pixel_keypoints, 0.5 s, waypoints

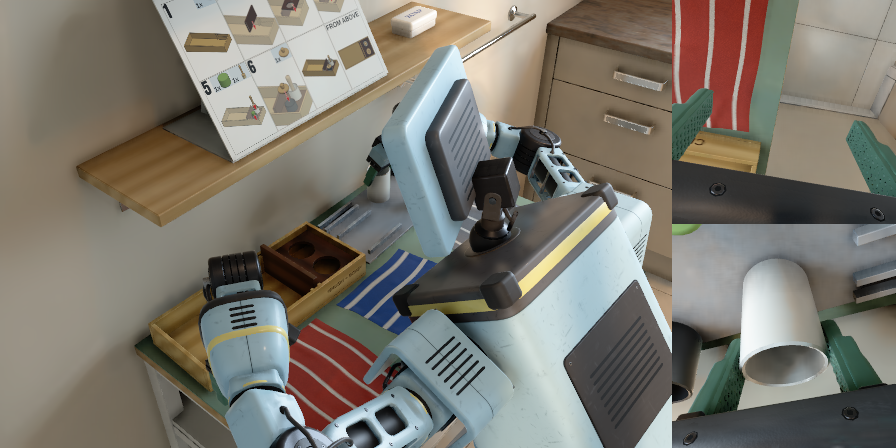R 106 -125 1767, -28 55 79, -69 46 -56, 60. L -134 241 1106, 4 79 61, -69 46 -56, 110. Base. Camera 1052, -4 -79 -61

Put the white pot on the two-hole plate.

R554365474547403474529420477
